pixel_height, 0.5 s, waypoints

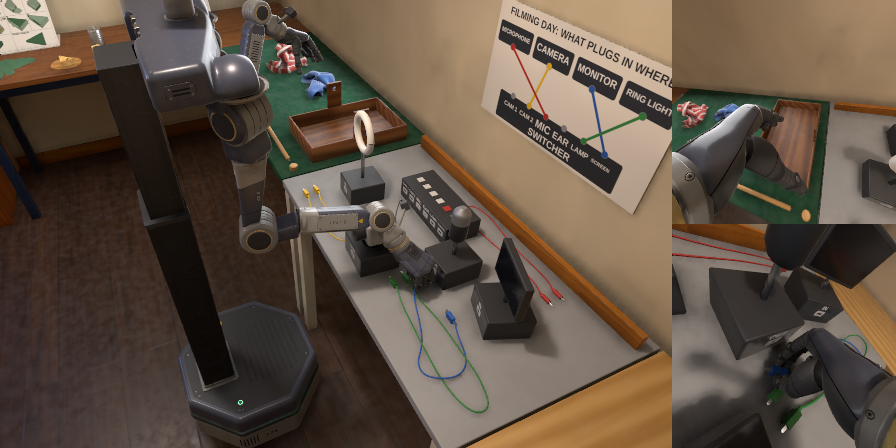R 213 992 883, 5 99 9, 86 0 -50, 12, tips 15 32 124, 24 56 126, 6 62 126, -10 40 66, -21 39 59. L -95 650 1513, 36 91 -21, -51 0 -86, 96, tips 15 12 123, 21 -106 124, 4 -106 125, -13 -107 122, -28 -104 102. Base. Camera 1011, -1 67 75, 100 1 0

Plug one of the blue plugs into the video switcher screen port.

R417277019500500500488t505538481i496480491m499481491r500500497l500500498 L309063361 B500500500
